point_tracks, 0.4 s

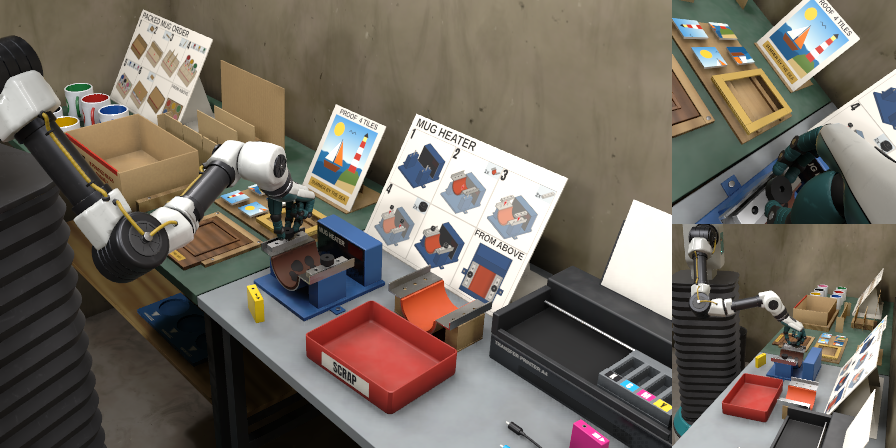R -101 12 1735, -1 88 48, 44 -43 79, 25, tips 15 27 123, 24 68 125, 6 68 124, -10 42 56, -22 42 51. Base. Camera 952, 0 -88 -48
0: (284.3, 175.7, 1.677)
1: (280.1, 233.8, 1.717)
2: (291.0, 224.2, 1.752)
3: (0.015, 0.027, 0.123)
4: (0.024, 0.068, 0.125)
5: (0.006, 0.068, 0.124)
6: (-0.010, 0.042, 0.056)
7: (-0.022, 0.042, 0.051)
base: (0.000, 0.000, 0.000)

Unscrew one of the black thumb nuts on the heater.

0: (284.2, 176.0, 1.677)
1: (274.2, 230.6, 1.729)
2: (297.8, 227.7, 1.740)
3: (0.016, 0.024, 0.125)
4: (0.024, 0.069, 0.125)
5: (0.006, 0.069, 0.125)
6: (-0.010, 0.041, 0.060)
7: (-0.022, 0.040, 0.056)
